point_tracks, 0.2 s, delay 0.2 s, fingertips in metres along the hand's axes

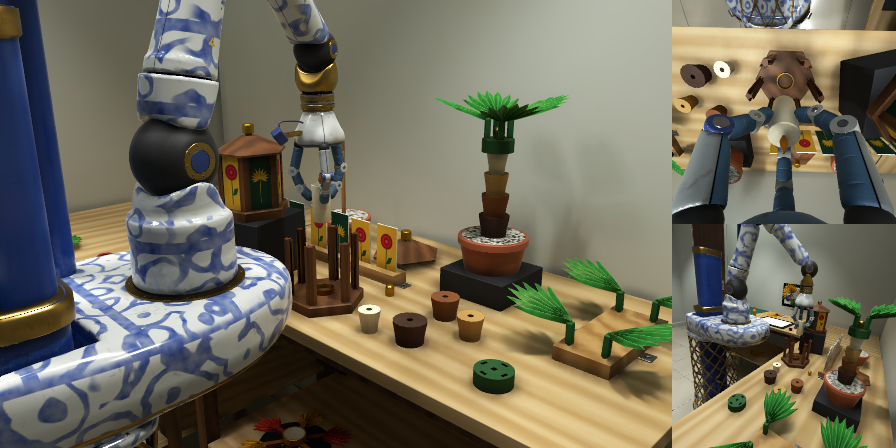R -27 -56 1143, 3 96 28, -24 -27 93, 28, tips 0 -22 146, 19 11 146, -18 11 146. Base. Camera 1247, -2 -96 -29
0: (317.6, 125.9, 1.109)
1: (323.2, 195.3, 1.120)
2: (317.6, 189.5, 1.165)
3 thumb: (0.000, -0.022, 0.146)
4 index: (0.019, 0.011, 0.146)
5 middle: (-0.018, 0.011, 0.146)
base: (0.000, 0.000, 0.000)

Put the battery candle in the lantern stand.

0: (316.6, 130.5, 1.114)
1: (320.6, 198.6, 1.133)
2: (317.2, 194.3, 1.164)
3 thumb: (0.000, -0.008, 0.139)
4 index: (-0.001, -0.001, 0.135)
5 middle: (0.002, 0.001, 0.135)
